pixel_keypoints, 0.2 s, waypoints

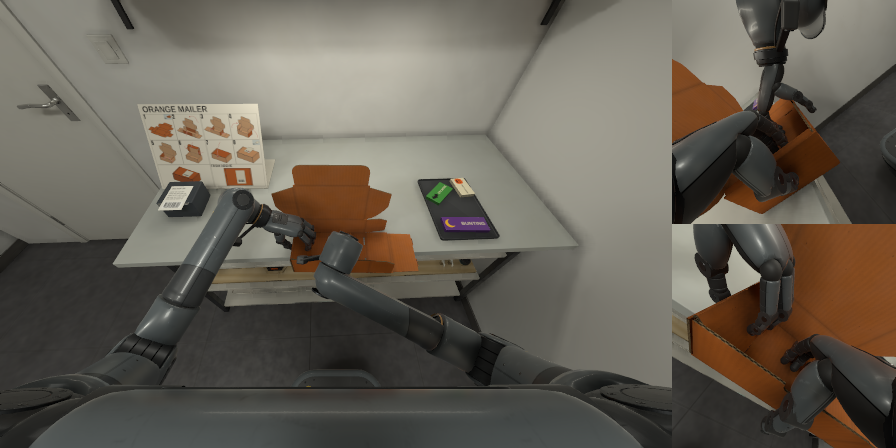R -3 113 677, 0 69 72, 2 -72 69, 78, tips 17 -1 124, 28 94 124, 6 93 124, -17 95 121. L -110 67 679, 21 60 77, -98 12 17, 33, tips 17 -22 123, 26 -70 124, 6 -73 123, -15 -73 121. Base. Head 0 52. Camera 1445, 0 -62 -79

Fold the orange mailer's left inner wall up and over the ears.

R498518518498579503499537516t500500500i500501501m500504502r500500500 L452497511460534507469532514t502482496i500504499m500502500r500502500 B500500500 E500500
